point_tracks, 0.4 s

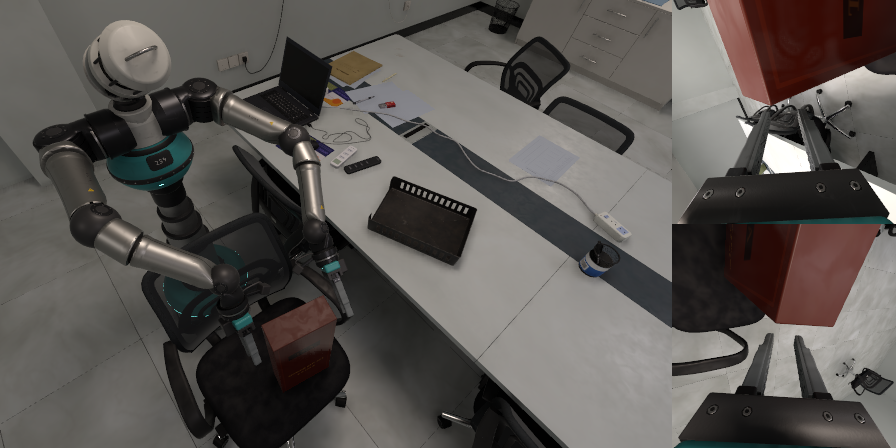R -204 322 882, 18 88 44, 59 26 -76, 30. L 28 231 965, 36 93 5, -23 3 97, 40. Camera 1811, 7 -62 -79
0: (237.4, 316.7, 0.829)
1: (248.0, 348.6, 0.901)
2: (256.4, 359.5, 0.863)
10: (329.4, 267.6, 0.958)
11: (342.8, 306.7, 0.994)
12: (348.5, 311.2, 0.935)

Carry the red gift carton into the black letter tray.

0: (244.1, 320.7, 0.855)
1: (256.4, 352.3, 0.925)
2: (261.5, 364.1, 0.882)
10: (325.9, 276.6, 0.978)
11: (339.8, 317.0, 1.000)
12: (347.0, 318.4, 0.943)
